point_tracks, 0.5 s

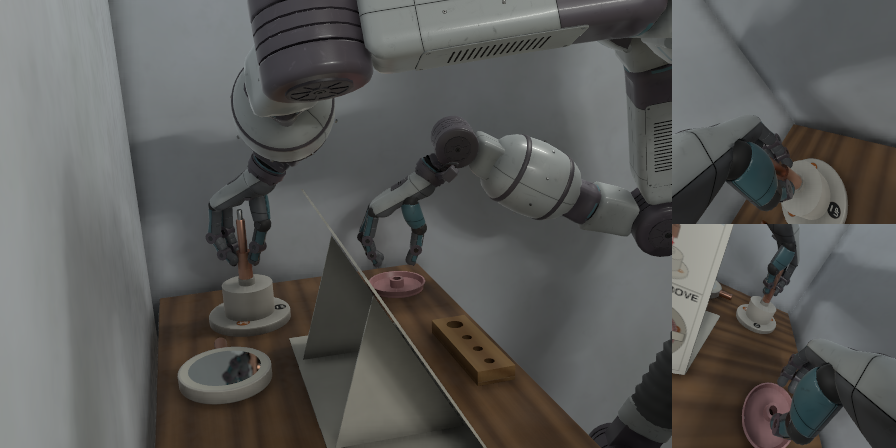R 115 63 1415, 5 95 30, -98 -1 21, 44, tips 21 26 153, 34 90 155, 9 90 154. L -166 54 1294, 6 96 28, 93 5 -37, 16, tips 21 -40 153, 34 -78 155, 9 -74 153. Base. Camera 551, -6 -95 -29
0: (391.6, 196.0, 1.379)
1: (409.6, 255.1, 1.408)
2: (377.3, 254.5, 1.421)
3: (0.021, 0.026, 0.153)
4: (0.034, 0.090, 0.155)
5: (0.009, 0.090, 0.154)
10: (236.4, 188.2, 1.260)
11: (251.7, 253.6, 1.287)
12: (234.3, 252.4, 1.300)
13: (0.021, -0.040, 0.153)
14: (0.034, -0.078, 0.155)
15: (0.009, -0.074, 0.153)
base: (0.000, 0.000, 0.000)

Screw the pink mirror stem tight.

0: (391.3, 195.8, 1.379)
1: (409.3, 255.0, 1.409)
2: (376.9, 254.3, 1.422)
4: (0.034, 0.091, 0.154)
5: (0.009, 0.091, 0.154)
10: (235.5, 188.9, 1.260)
11: (246.0, 254.6, 1.287)
12: (239.6, 252.2, 1.303)
13: (0.024, -0.057, 0.148)
14: (0.032, -0.068, 0.152)
15: (0.009, -0.067, 0.151)
